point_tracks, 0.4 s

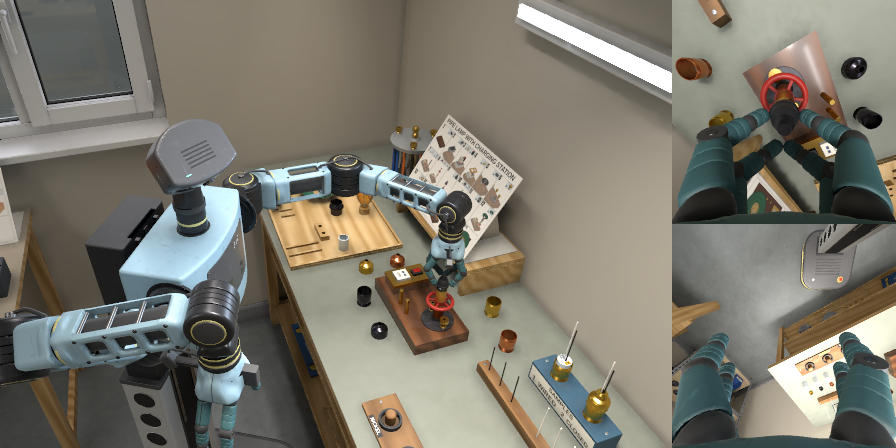R -161 293 866, 0 80 60, 20 -58 79, 112, tips 19 -66 131, 19 66 131, -19 66 131, -19 -66 131. L 283 139 1489, 0 80 60, -99 -9 12, 30, tips 18 23 131, 19 -23 131, -19 -9 127, -19 7 127. Base. Camera 1175, 0 -80 -59
0: (220.4, 363.2, 0.794)
1: (213.7, 453.5, 0.814)
2: (243.5, 380.1, 0.918)
3: (0.019, -0.066, 0.131)
4: (0.019, 0.066, 0.131)
5: (-0.019, 0.066, 0.131)
6: (-0.019, -0.066, 0.131)
10: (448.0, 239.9, 1.417)
11: (432.9, 274.7, 1.492)
12: (452.0, 276.6, 1.486)
13: (0.018, 0.023, 0.131)
14: (0.019, -0.023, 0.131)
15: (-0.019, -0.009, 0.127)
16: (-0.019, 0.007, 0.127)
base: (0.000, 0.000, 0.000)

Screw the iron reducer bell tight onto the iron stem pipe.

0: (220.3, 363.2, 0.794)
1: (213.7, 453.5, 0.814)
2: (243.5, 380.1, 0.918)
10: (442.0, 241.4, 1.413)
11: (430.6, 281.7, 1.470)
12: (442.2, 272.7, 1.499)
14: (0.019, -0.024, 0.131)
15: (-0.019, -0.021, 0.130)
16: (-0.019, 0.020, 0.130)
